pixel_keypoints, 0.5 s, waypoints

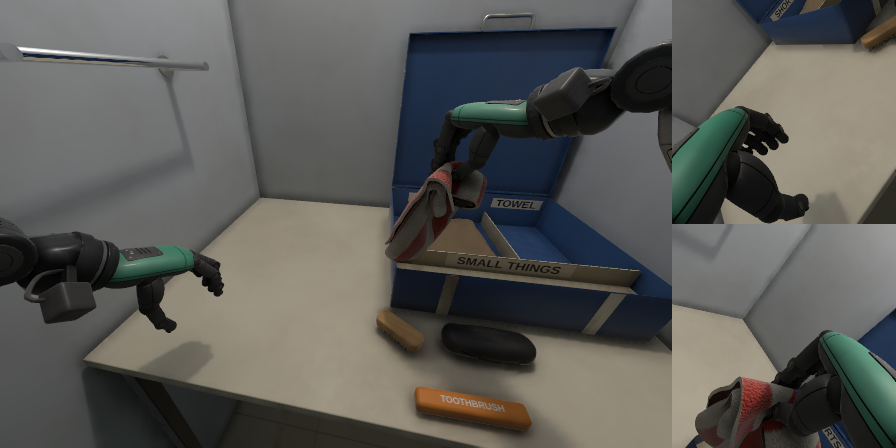R 164 -84 395, -23 60 77, -48 -76 44, 6, tips 10 28 124, 22 48 125, 4 51 128, -13 48 123, -28 86 110. L -227 129 397, 6 80 59, -56 52 -64, 62, tips 15 -8 124, 21 -85 126, 4 -86 125, -13 -86 122, -28 -88 109. Base. Head 0 15. Camera 444, 0 -87 -50

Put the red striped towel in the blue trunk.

R698306567643416567636403560t509537485i497480490m501486492r500499499l500501500 L321536500330651496381592504t500501500i500500500m500500500r500501500l500500500 B500500500
